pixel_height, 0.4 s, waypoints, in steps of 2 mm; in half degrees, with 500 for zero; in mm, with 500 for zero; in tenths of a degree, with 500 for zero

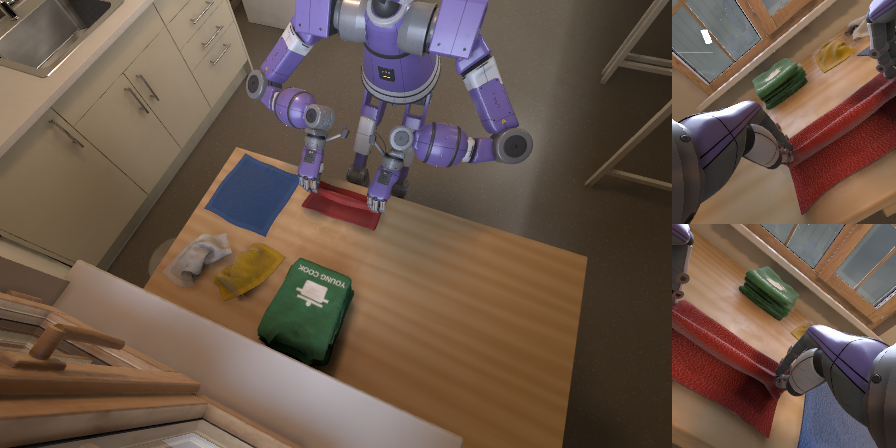R -144 942 592, -6 98 -18, -34 -19 -92, 0, tips 15 39 124, 20 54 125, 3 51 126, -12 47 122. L 43 942 517, -8 98 -17, 44 18 88, 0, tips 16 -39 125, 22 -55 127, 4 -50 125, -13 -47 122. Base. Camera 1816, -7 90 44, 100 8 0

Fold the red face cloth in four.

R316189424498500501500t507543474i499475487m503484491r500501500 L374207424497500501500t505454471i497530484m501515492r500500500
